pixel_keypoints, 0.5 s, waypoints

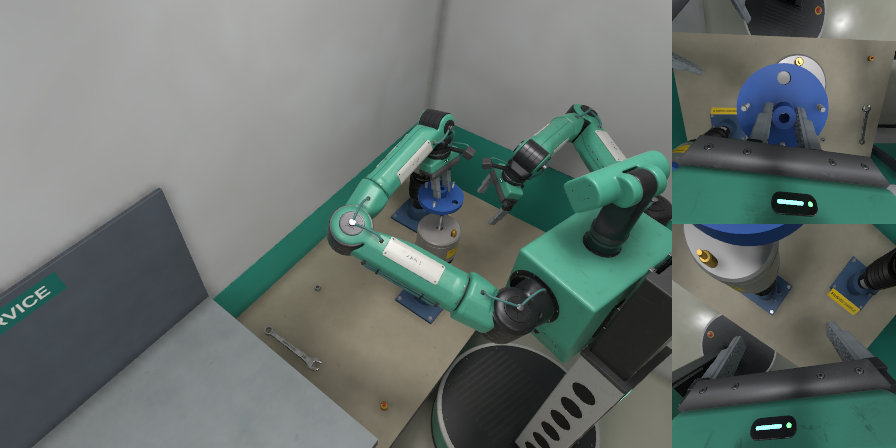R 449 -57 1435, -31 59 75, -9 -80 59, 110. L 299 -94 1368, 20 77 60, -76 51 -41, 29. Base. Camera 2091, -4 -65 -76

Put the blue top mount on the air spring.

R673430500655496500644445500 L604412481602472483611461480 B500500500
